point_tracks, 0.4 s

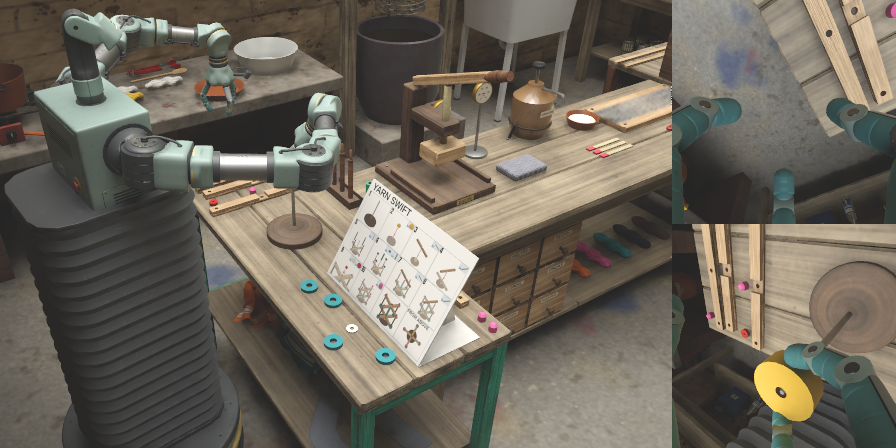R -103 -186 1968, -31 45 83, 3 88 -47, 87, tips 0 -86 146, 7 5 146, -53 29 151. L -377 -391 2304, 1 83 56, 52 48 -71, 72, tips 0 44 147, 38 -22 146, -38 -22 146. Base. Camera 1959, -1 -83 -56
0: (311.1, 134.4, 1.868)
1: (299.1, 142.4, 1.994)
2: (299.3, 173.9, 1.943)
3: (0.000, -0.086, 0.146)
4: (0.007, 0.005, 0.146)
5: (-0.053, 0.029, 0.151)
10: (218.8, 72.3, 2.237)
11: (228.1, 111.2, 2.272)
12: (217.0, 101.5, 2.337)
13: (0.000, 0.044, 0.147)
14: (0.038, -0.022, 0.146)
15: (-0.038, -0.022, 0.146)
base: (0.000, 0.000, 0.000)

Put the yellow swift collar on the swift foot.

0: (311.7, 152.7, 1.899)
1: (299.9, 161.6, 2.021)
2: (300.0, 188.6, 1.978)
3: (0.000, -0.085, 0.146)
4: (-0.007, 0.008, 0.140)
5: (-0.037, 0.022, 0.151)
10: (218.9, 72.3, 2.237)
11: (228.2, 111.3, 2.272)
12: (217.0, 101.5, 2.337)
